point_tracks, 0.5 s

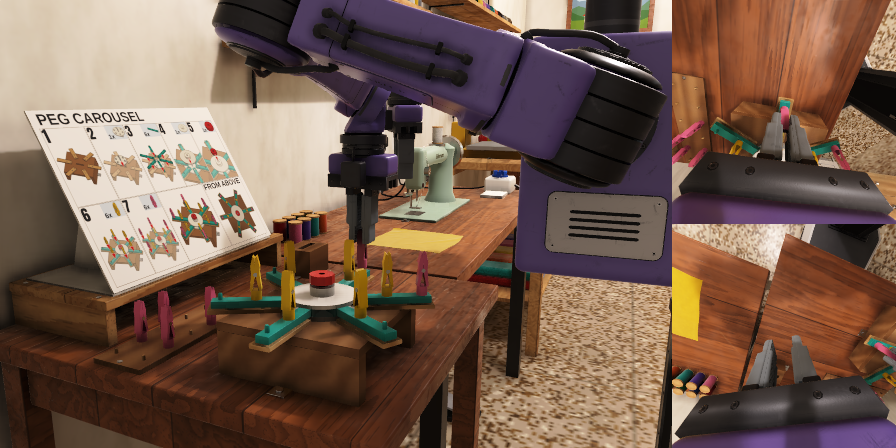R 127 -99 1095, 0 98 21, 7 20 -98, 24. L 40 15 890, 0 98 21, 90 9 -43, 11. Base. Camera 346, -1 -98 -21
0: (403.6, 105.5, 1.070)
1: (400.3, 169.0, 1.116)
2: (404.6, 171.8, 1.073)
10: (362.0, 154.6, 0.865)
11: (370.5, 234.1, 0.883)
12: (351.9, 232.1, 0.896)
base: (0.000, 0.000, 0.000)

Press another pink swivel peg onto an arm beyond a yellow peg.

0: (403.5, 105.6, 1.070)
1: (400.2, 169.1, 1.116)
2: (404.4, 171.8, 1.073)
10: (361.4, 158.9, 0.866)
11: (366.7, 237.8, 0.886)
12: (354.7, 236.5, 0.895)
